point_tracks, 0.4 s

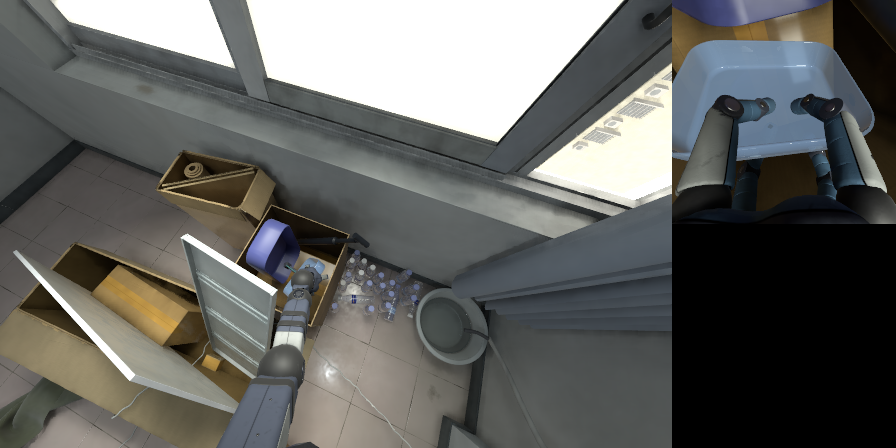R -106 232 934, -1 22 97, 98 -17 5, 56, tips 0 -25 146, 22 0 147, 0 47 147, -24 0 147. Base. Head 34 66. Camera 1486, 0 -41 -91
0: (306.5, 279.4, 0.817)
1: (300.7, 280.4, 0.932)
2: (318.6, 277.1, 0.936)
3: (0.000, -0.025, 0.146)
4: (0.022, 0.000, 0.147)
5: (0.000, 0.047, 0.147)
6: (-0.024, 0.000, 0.147)
base: (0.000, 0.000, 0.000)
head: (0.600, 1.149)

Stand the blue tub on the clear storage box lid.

0: (307.3, 279.4, 0.795)
1: (303.0, 278.7, 0.913)
2: (319.7, 275.4, 0.914)
3: (0.000, -0.017, 0.146)
4: (0.014, 0.000, 0.147)
6: (-0.016, 0.000, 0.147)
head: (0.598, 1.149)
